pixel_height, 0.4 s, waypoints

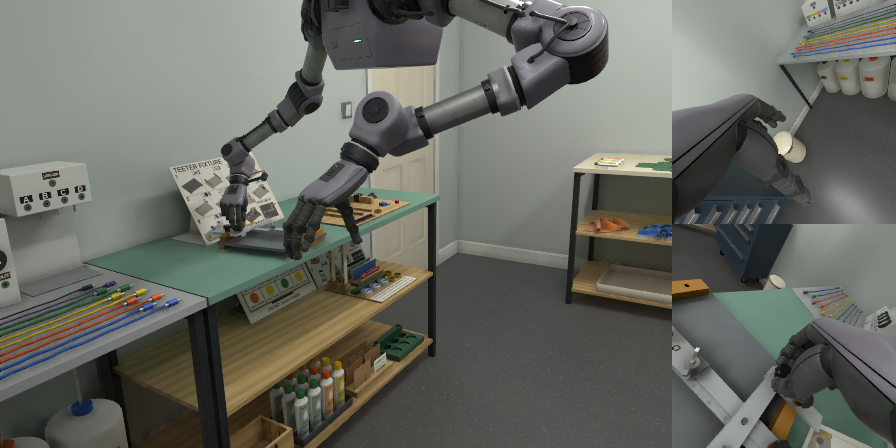R -338 463 1761, 1 100 1, -20 1 -98, 17, tips 15 31 124, 22 63 124, 5 65 125, -11 40 62, -27 38 57. L -30 263 865, 0 100 0, 91 0 41, 96, tips 15 12 123, 26 -105 124, 5 -106 125, -16 -106 122, -40 -102 103. Base. Camera 541, -1 26 97, 100 4 0

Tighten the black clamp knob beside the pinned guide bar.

R239225078500579501485t501512496i500495499m500491496r500501496l500500497 L324242278500500500500 B500500500
